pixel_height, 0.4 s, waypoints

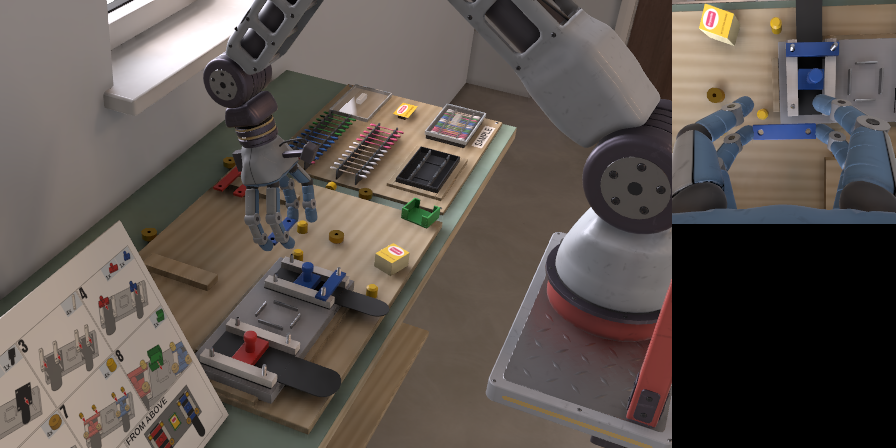R -21 801 1169, 33 93 -15, -41 0 -91, 61, tips 18 -39 146, 18 38 146, -18 43 147, -18 -42 147. Camera 899, 4 56 83, 100 -6 0

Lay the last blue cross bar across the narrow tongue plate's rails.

R291253083500500499501t500500500i500501500m500479497r500519497
